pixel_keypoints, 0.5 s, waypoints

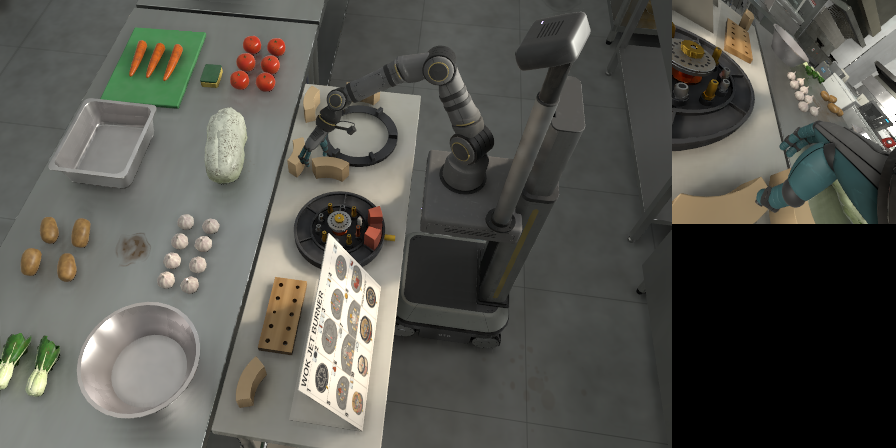R -65 -210 1885, 2 55 83, -82 49 -30, 55, tips 13 5 104, 18 73 105, 3 73 105. Base. Camera 1560, -1 -56 -83

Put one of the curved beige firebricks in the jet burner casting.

R459343529474383519449379535t500500500i500500500m500500500
